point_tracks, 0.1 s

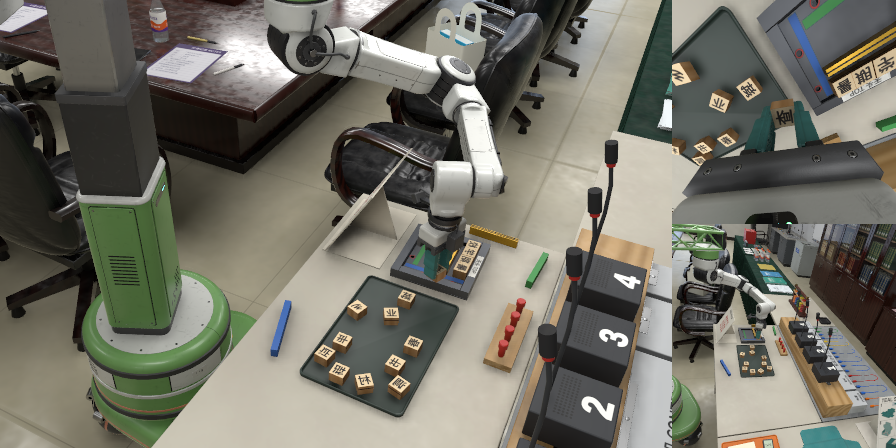R 215 94 1453, -3 79 61, 75 -39 54, 29. Base. Camera 1042, 3 -80 -61
0: (442.6, 222.3, 1.379)
1: (427.8, 271.7, 1.439)
2: (443.1, 262.1, 1.466)
base: (0.000, 0.000, 0.000)

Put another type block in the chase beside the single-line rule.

0: (445.9, 210.0, 1.414)
1: (436.6, 259.5, 1.472)
2: (440.9, 248.9, 1.502)
